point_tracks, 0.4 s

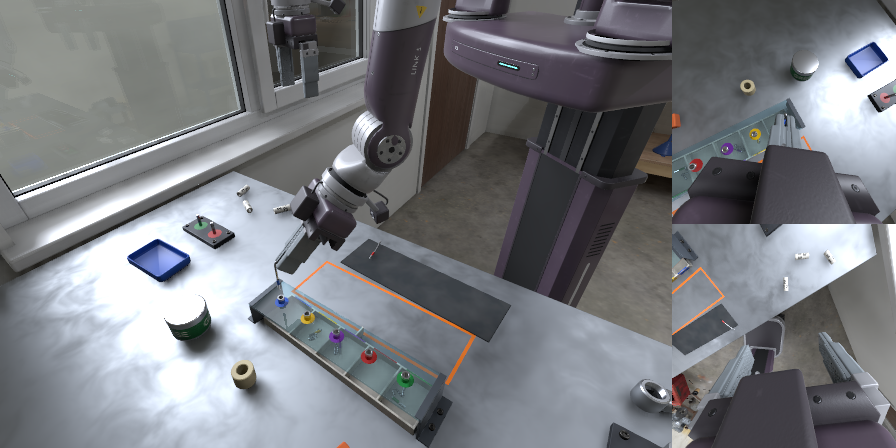R -75 -279 724, 4 81 58, -52 -48 71, 94. L -72 56 538, -58 74 33, -26 -55 79, 3. Camera 484, -4 -81 -58
0: (291.3, 15.0, 0.654)
1: (311.1, 90.1, 0.684)
2: (285.6, 78.1, 0.764)
10: (333.8, 199.4, 0.499)
11: (285.8, 256.2, 0.547)
12: (288.1, 265.8, 0.529)

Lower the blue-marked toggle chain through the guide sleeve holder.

0: (291.3, 15.1, 0.654)
1: (311.1, 90.1, 0.684)
2: (285.6, 78.1, 0.764)
10: (333.8, 199.4, 0.499)
11: (285.6, 255.4, 0.549)
12: (288.3, 266.6, 0.528)
